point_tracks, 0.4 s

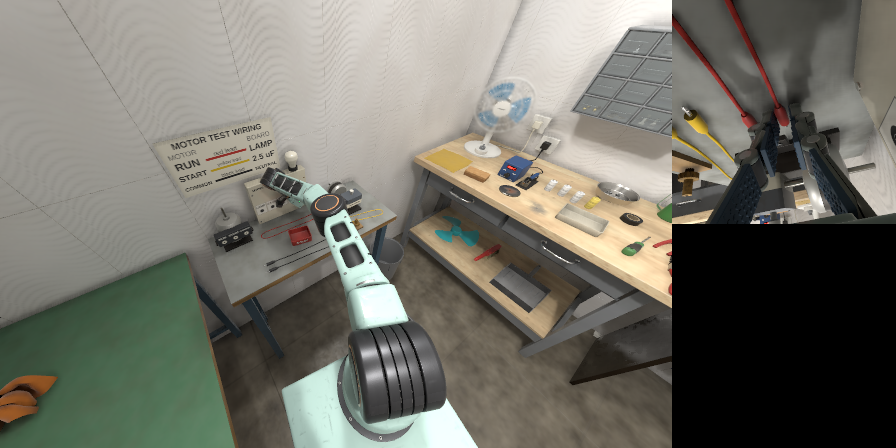R -85 -73 1037, 53 32 78, -51 -61 60, 14. Camera 715, 0 -70 -72
0: (299.6, 196.5, 0.943)
1: (318.3, 209.4, 1.027)
2: (314.9, 205.2, 1.047)

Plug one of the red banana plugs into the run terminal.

0: (299.8, 197.1, 0.944)
1: (317.8, 209.0, 1.031)
2: (315.8, 206.5, 1.044)
